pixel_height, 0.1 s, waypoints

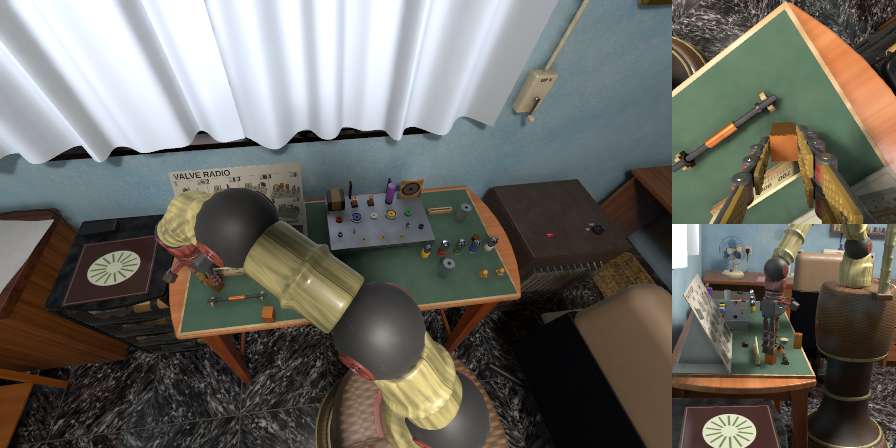R -394 882 402, -1 100 0, -90 -1 44, 31. Base. Camera 958, 0 82 58, 100 -1 0

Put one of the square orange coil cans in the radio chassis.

R211277085500500499491 B501500500
